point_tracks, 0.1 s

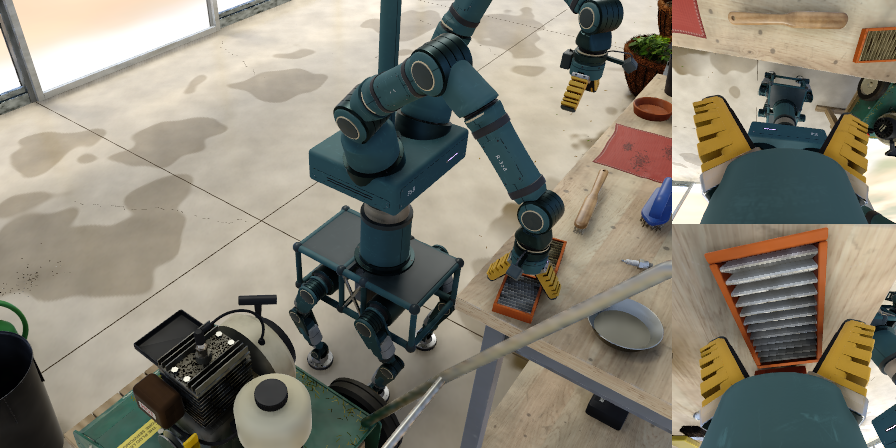R 391 130 1283, 0 79 62, -89 -28 36, 87. L 559 -285 1406, 1 79 62, -63 49 -61, 87. Camera 1819, -1 -79 -62
0: (532.1, 241.2, 1.209)
1: (546.8, 293.0, 1.264)
2: (495.8, 277.2, 1.302)
10: (590.7, 49.2, 1.332)
11: (568.6, 107.9, 1.373)
12: (586.4, 91.0, 1.438)

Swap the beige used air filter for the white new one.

0: (531.8, 241.4, 1.209)
1: (536.7, 290.2, 1.271)
2: (504.9, 280.3, 1.295)
10: (590.6, 49.2, 1.332)
11: (568.5, 107.9, 1.373)
12: (586.3, 91.0, 1.439)
